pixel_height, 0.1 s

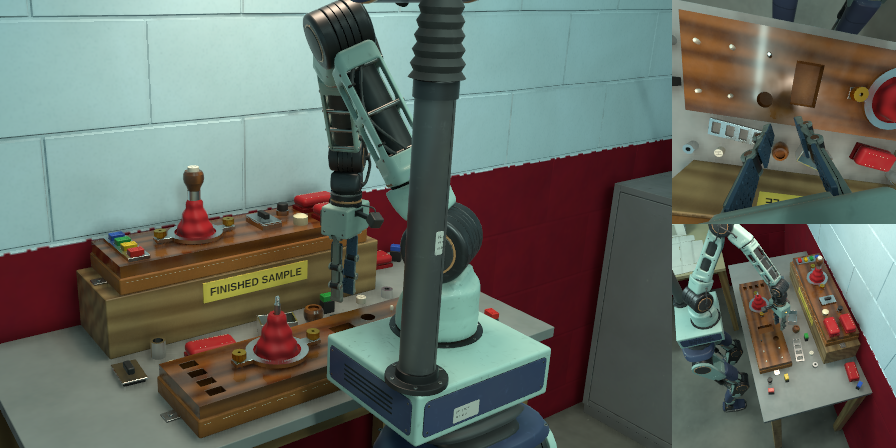R 32 627 1457, 0 100 -1, -51 -1 -86, 38. Base. Camera 751, 1 32 95, 100 -3 0

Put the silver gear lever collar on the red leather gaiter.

R354277122501507499503 B500500500
